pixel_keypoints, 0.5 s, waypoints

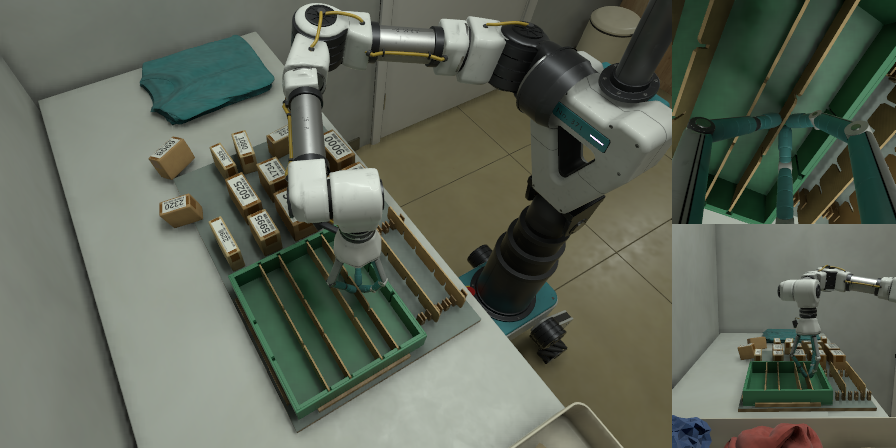R 44 125 910, 4 57 82, 87 -42 25, 4, tips 0 -10 199, 6 5 199, -6 5 199. Base. Camera 875, -1 -57 -82

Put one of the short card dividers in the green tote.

R520545500513596499528586501t500498500i505501500m495502500 B500500500
